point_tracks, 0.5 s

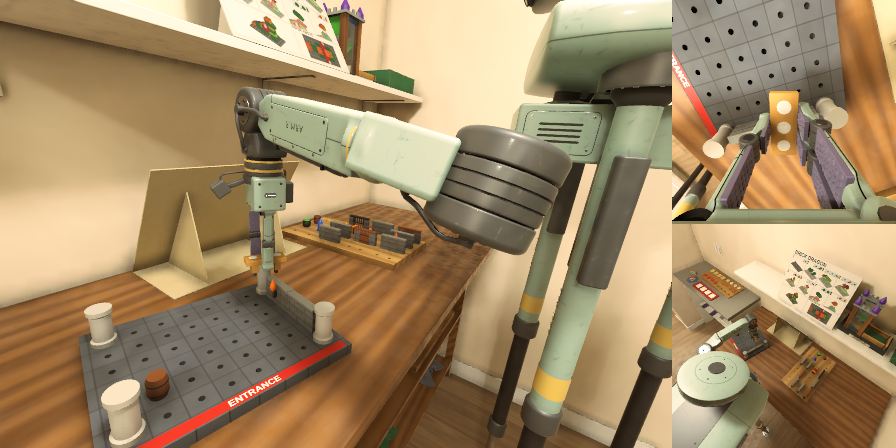R -128 58 563, -6 95 29, -43 -29 86, 26. Base. Camera 355, 6 -96 -28
0: (263.4, 189.4, 0.528)
1: (267.2, 259.7, 0.544)
2: (261.3, 250.1, 0.583)
base: (0.000, 0.000, 0.000)

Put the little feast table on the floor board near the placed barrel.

0: (205.5, 202.5, 0.431)
1: (212.2, 283.6, 0.457)
2: (208.0, 278.2, 0.472)
